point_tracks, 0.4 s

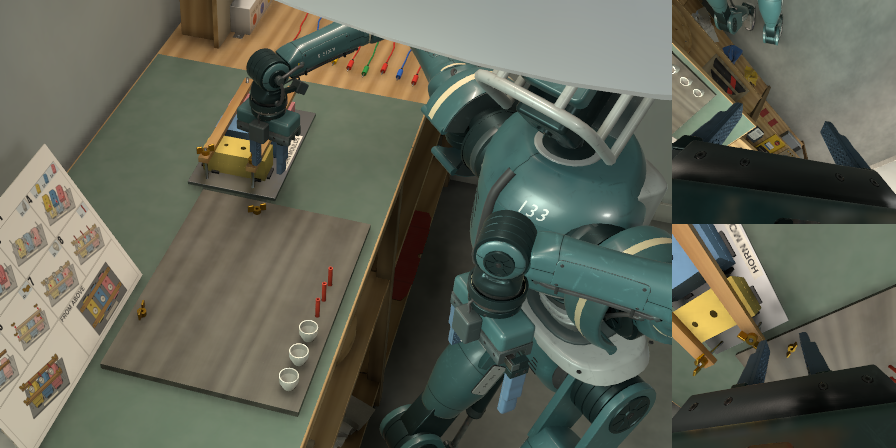R -128 -117 1991, -4 75 66, 88 33 -33, 43. L 181 179 1302, -4 75 66, 42 61 -67, 110. Base. Camera 1336, 4 -75 -66
0: (267.5, 109.8, 1.911)
1: (253.8, 156.3, 2.001)
2: (282.2, 166.6, 1.981)
10: (493.8, 299.2, 1.222)
11: (508.5, 404.7, 1.258)
12: (454.8, 331.0, 1.345)
base: (0.000, 0.000, 0.000)

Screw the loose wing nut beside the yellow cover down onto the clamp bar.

0: (252.3, 107.9, 1.914)
1: (239.3, 154.4, 2.004)
2: (267.5, 164.7, 1.984)
10: (493.9, 299.4, 1.222)
11: (508.5, 404.9, 1.258)
12: (454.8, 331.1, 1.345)
